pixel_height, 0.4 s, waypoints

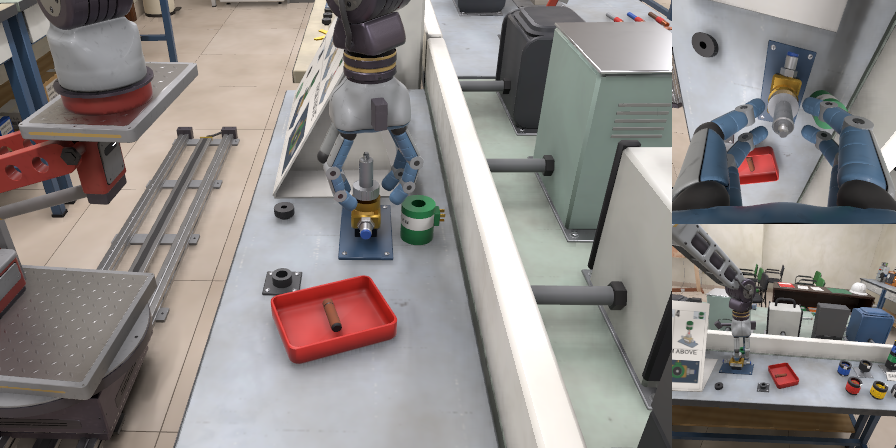R 34 386 676, 0 100 0, 98 0 20, 41, tips 19 -28 147, 18 29 147, -18 29 147, -18 -28 147. Base. Camera 463, -1 54 84, 100 2 0

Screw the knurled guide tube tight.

R378185077499394500499i500500500m500500500r500500500 B500500500
